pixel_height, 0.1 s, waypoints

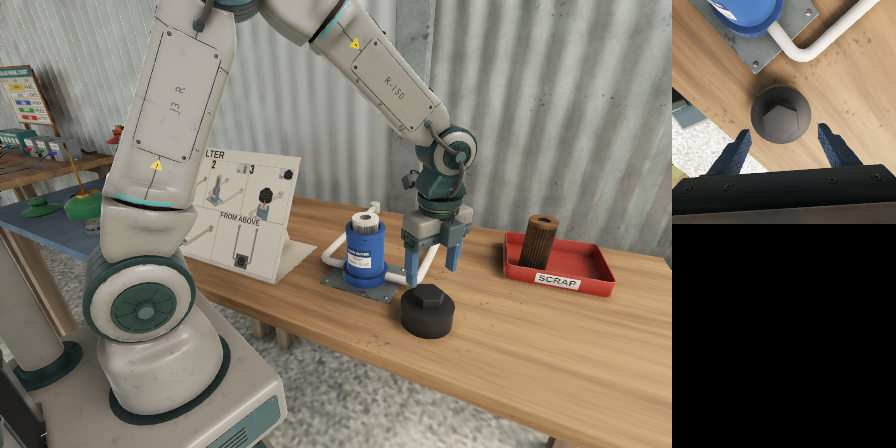R 159 342 488, 1 100 3, 90 -2 43, 80. Base. Camera 457, -2 44 90, 100 4 0

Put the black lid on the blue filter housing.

R431275103498493501500 B500500499
